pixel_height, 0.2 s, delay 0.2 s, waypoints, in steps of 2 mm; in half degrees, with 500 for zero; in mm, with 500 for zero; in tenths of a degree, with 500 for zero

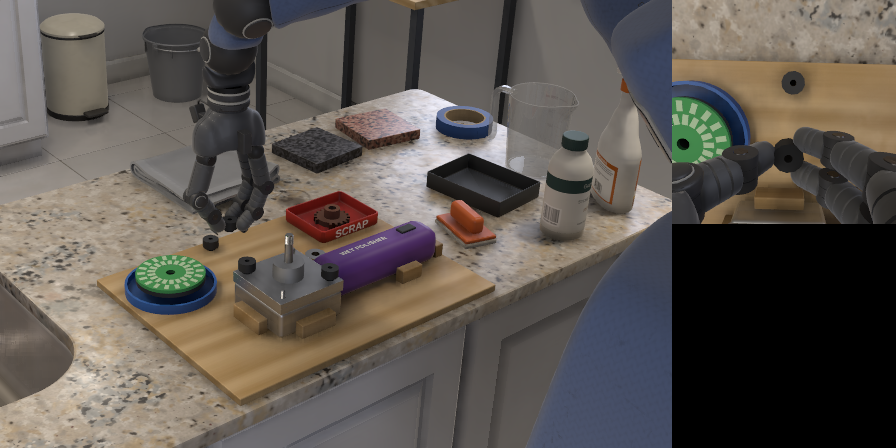R -127 776 1463, -1 100 0, 79 1 61, 12, tips 0 -18 176, 15 17 178, -15 17 178. Base. Camera 1784, 2 47 88, 100 -4 0

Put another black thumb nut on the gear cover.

R246202534499507499488t500508497i500493498m500493498 B500500500
